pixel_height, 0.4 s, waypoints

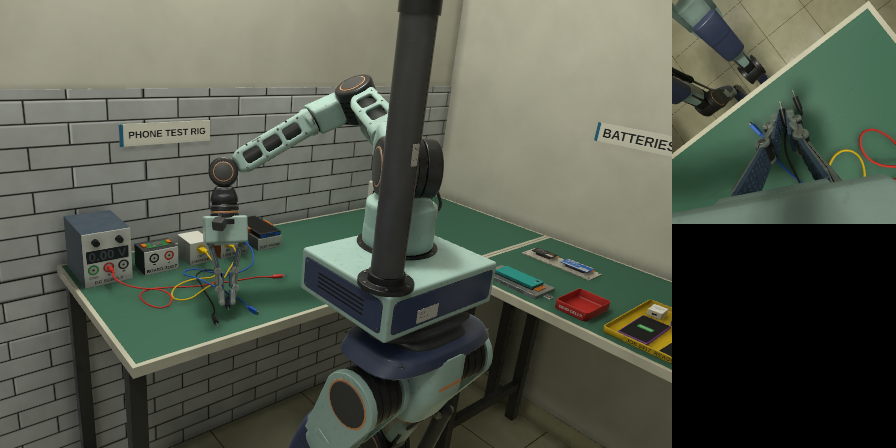R -200 606 1134, 10 94 -32, -96 0 -29, 10. Base. Camera 657, 3 34 94, 100 -8 0

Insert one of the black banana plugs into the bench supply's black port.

R211283071499551500496
